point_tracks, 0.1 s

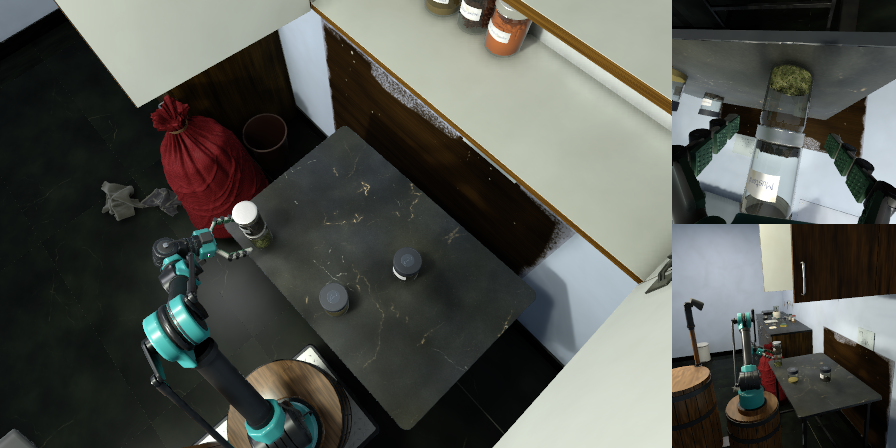R -303 33 1482, 83 -22 50, -44 -82 37, 116. Camera 1460, -7 -38 -92
0: (208.1, 241.9, 1.422)
1: (251.2, 250.2, 1.457)
2: (236.1, 216.3, 1.507)

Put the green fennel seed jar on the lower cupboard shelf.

0: (209.7, 242.0, 1.426)
1: (252.6, 250.0, 1.461)
2: (237.6, 216.3, 1.510)
